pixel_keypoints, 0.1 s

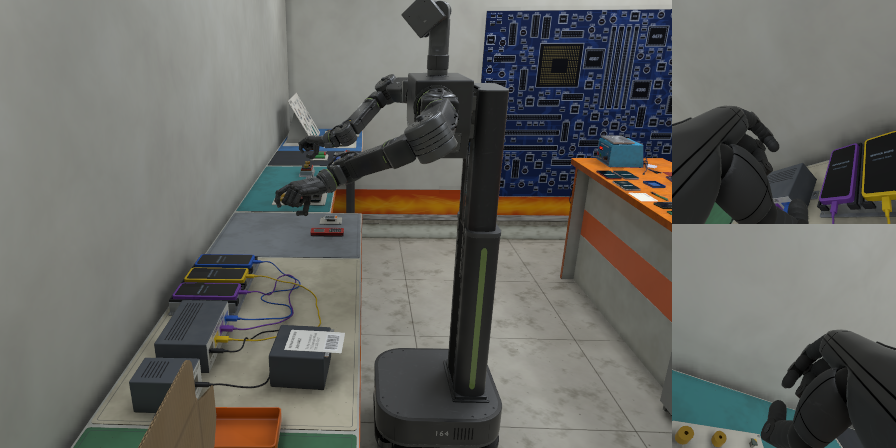R -125 -270 2151, -49 72 50, -72 -65 23, 7, tips 15 25 91, 15 53 92, 6 37 62, -8 34 55, -18 33 50. L -127 -32 1428, -48 87 14, 75 32 57, 32, tips 13 -8 92, 13 -70 93, 5 -36 63, -9 -34 55, -18 -33 50. Base. Camera 681, -1 -94 -34

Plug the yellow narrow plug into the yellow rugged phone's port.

R482360500471401499464392501t500500500i500500500m500500500l500500500 L478415499464481498445467496t500500500i500500500m500500499r500500500l500500500 B500500500
